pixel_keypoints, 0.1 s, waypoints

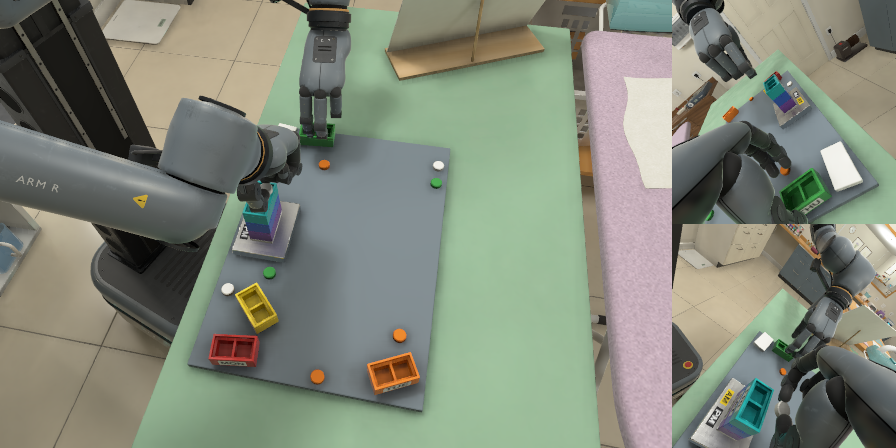R -88 -44 683, 6 59 80, 28 -78 55, 4, tips 17 31 107, 25 59 109, 6 44 67, -13 41 60. L -29 -178 848, 3 56 83, 10 -83 55, 49, tips 17 -14 123, 27 -79 125, 6 -80 124, -13 -40 66. Base. Camera 674, -2 -55 -83

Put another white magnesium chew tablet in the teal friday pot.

R409367531425470530429454525t501504499i500496498m500500500r500500500 L478247500485314501480361498t500500500i500500500m500501500r500500500 B500500500
